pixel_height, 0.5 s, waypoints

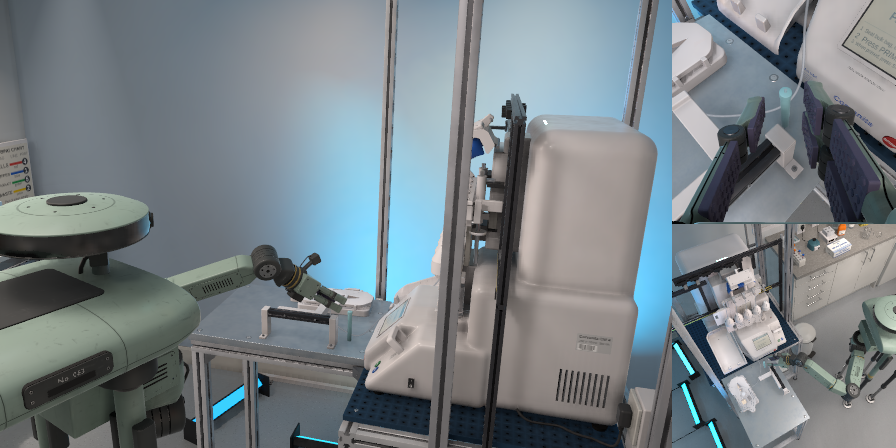R 5 652 1479, 71 59 40, 49 0 -87, 31. Base. Camera 785, 0 28 96, 100 -2 0

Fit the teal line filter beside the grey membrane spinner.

R344313087500500500500 B500500500
